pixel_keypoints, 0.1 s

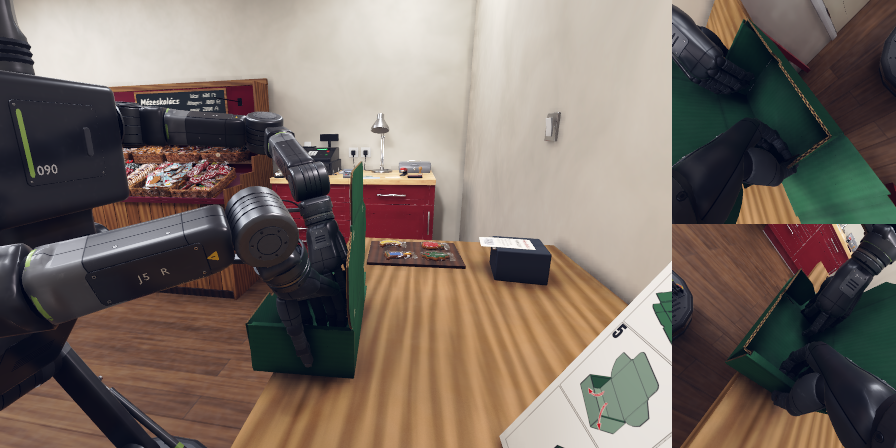R -37 183 502, 20 98 8, 21 -12 97, 20, tips 16 32 125, 22 67 126, 4 67 127, -14 63 119, -27 72 109. L -1 130 708, 33 77 55, -2 -58 82, 28, tips 24 -41 124, 21 -54 121, 0 -116 121, -12 -94 122, -28 -71 109. Base. Camera 1189, -2 -97 -25

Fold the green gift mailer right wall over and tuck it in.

R458567502472693518476681487t502524493i500497500m500497500r501489495l500500500 L477543509497593508498612527t505484493i500509496m501502502r500501500l500500500 B500500500
